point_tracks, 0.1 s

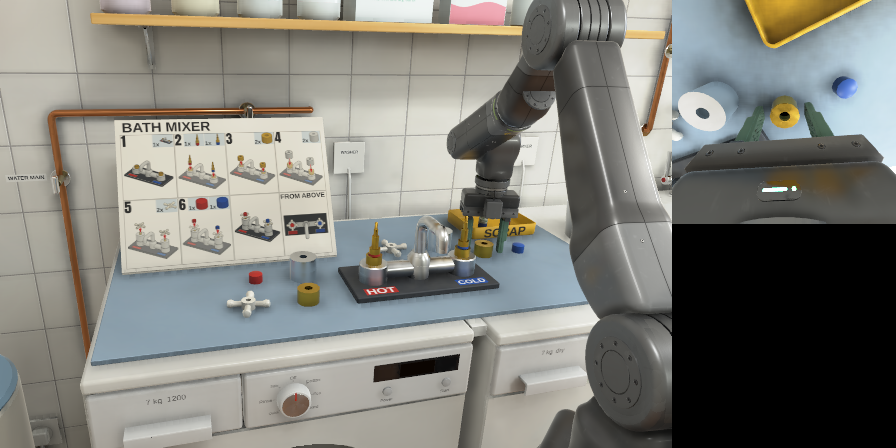R 315 46 1143, -3 93 35, 100 5 -4, 58. Base. Camera 471, 3 -93 -36
0: (489.8, 191.1, 1.100)
1: (464.1, 243.8, 1.144)
2: (500.7, 245.6, 1.141)
base: (0.000, 0.000, 0.000)

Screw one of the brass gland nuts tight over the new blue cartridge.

0: (490.2, 191.3, 1.099)
1: (473.6, 244.3, 1.143)
2: (491.5, 245.2, 1.141)
